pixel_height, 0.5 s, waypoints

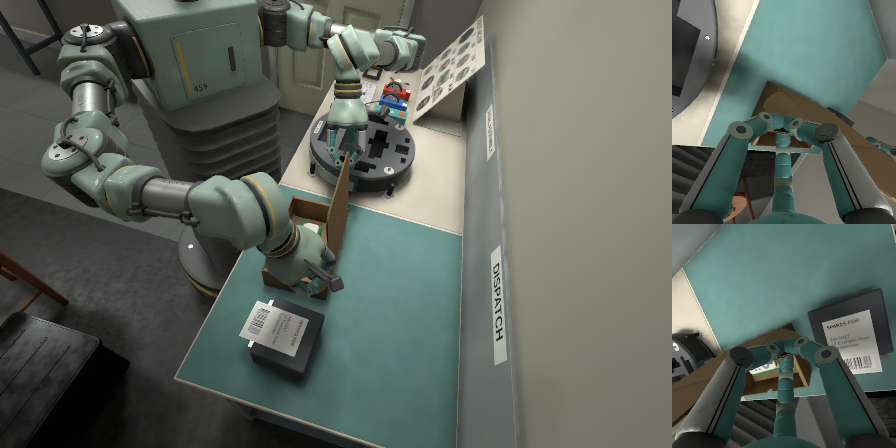R 25 521 265, 39 91 12, -86 41 -31, 0, tips 0 -6 147, 7 3 146, -8 8 147. L 88 521 565, 11 89 -45, 71 -39 -59, 1, tips 0 6 147, 8 -3 146, -8 -6 148. Base. Camera 710, 9 80 59, 99 -11 0

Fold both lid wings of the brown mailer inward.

R307268186528536505499t500510494i486494492m511488492 L337167185491462521499t500489494i485506491m514511490 B500500500
